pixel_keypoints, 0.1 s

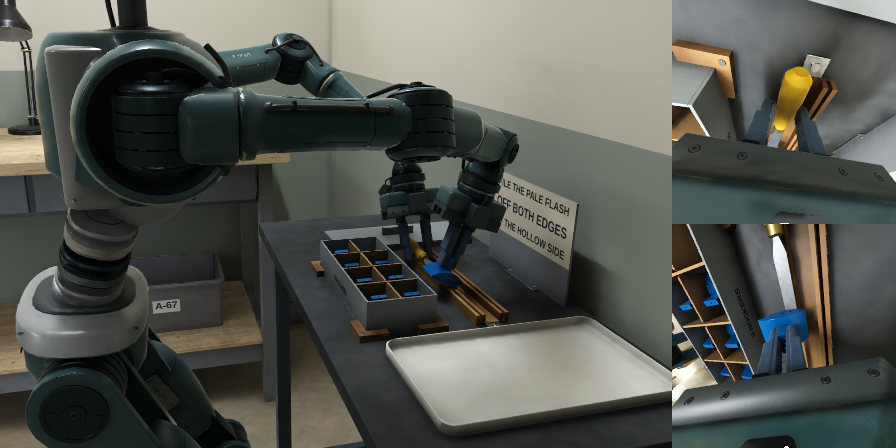R 192 62 1102, -33 91 26, 91 23 34, 7. L 158 56 1236, 14 99 -5, 97 -12 23, 30. Base. Camera 451, 1 -95 -30

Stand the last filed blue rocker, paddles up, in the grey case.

R636453499605547500614551498 L572447498593535499568541499 B500500500
